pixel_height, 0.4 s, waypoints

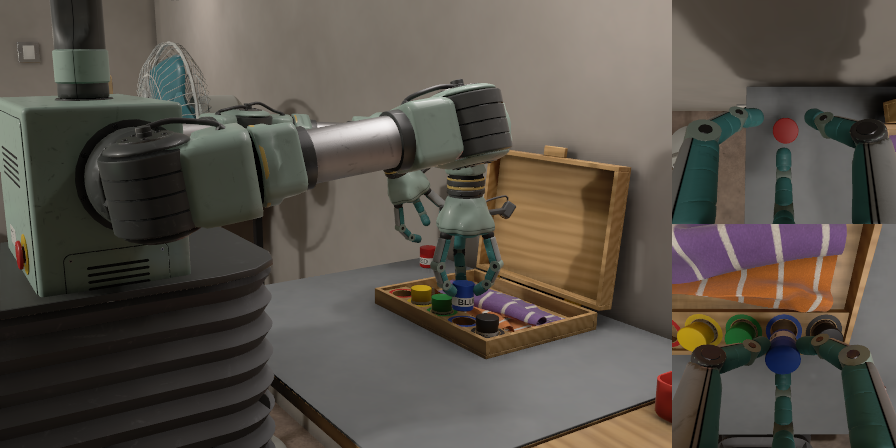R 202 366 1153, 1 100 0, 0 0 -100, 31, tips 0 -24 146, 20 11 145, -21 11 146. L 193 364 1565, 43 87 25, 81 -25 -54, 49, tips 0 33 146, 28 -16 146, -29 -17 146. Base. Camera 451, 0 22 98, 100 1 0

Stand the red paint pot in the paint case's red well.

R463285086500500500485t500507497i495497498m507495497 L427227087500500500499t500500500i500500500m500500500 B500500500
